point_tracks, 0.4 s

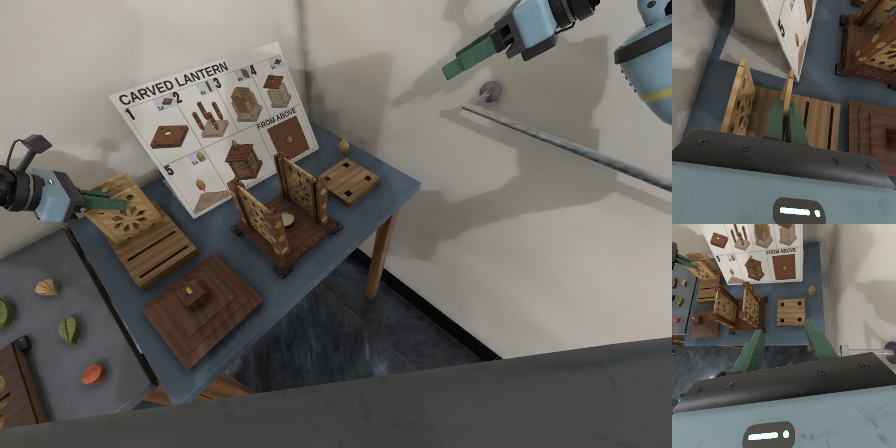R 191 -252 433, -60 13 79, 55 -65 52, 55. L -458 -44 583, 46 7 88, 72 54 -43, 6. Base. Head -7 52. Camera 550, 0 -62 -79
0: (551.9, 2.2, 0.338)
1: (450.1, 69.5, 0.413)
2: (465.4, 52.6, 0.453)
10: (35.2, 192.1, 0.477)
11: (118.8, 204.9, 0.577)
12: (113.9, 198.7, 0.588)
base: (0.000, 0.000, 0.000)
head: (-0.122, 0.908)

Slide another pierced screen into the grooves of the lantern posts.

0: (551.9, 2.3, 0.338)
1: (450.1, 69.6, 0.413)
2: (465.4, 52.7, 0.453)
10: (29.3, 187.6, 0.468)
11: (114.7, 200.7, 0.569)
12: (111.0, 195.8, 0.578)
